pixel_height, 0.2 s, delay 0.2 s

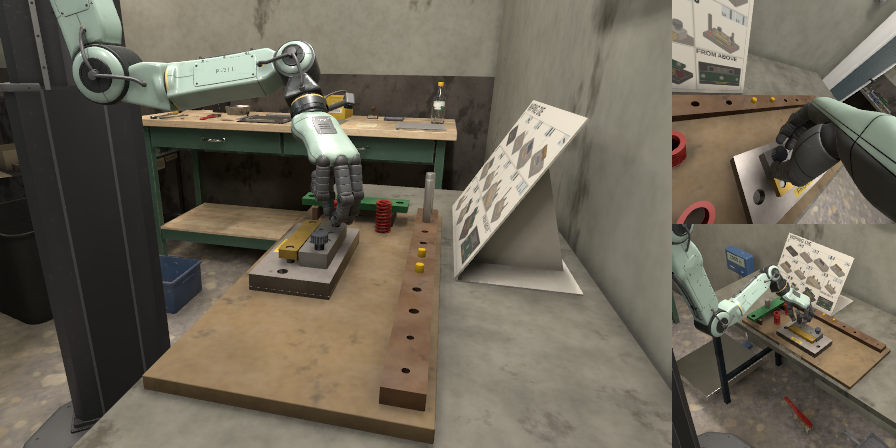R 3 225 719, 0 100 0, 43 0 -90, 31, tips 19 31 149, 31 81 150, 8 82 150, -13 49 79. Base. Camera 321, 0 33 94, 100 -2 0

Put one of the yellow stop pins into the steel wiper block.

R335197118500500500501t500500500i500500500m500500500r500500499 B500500500
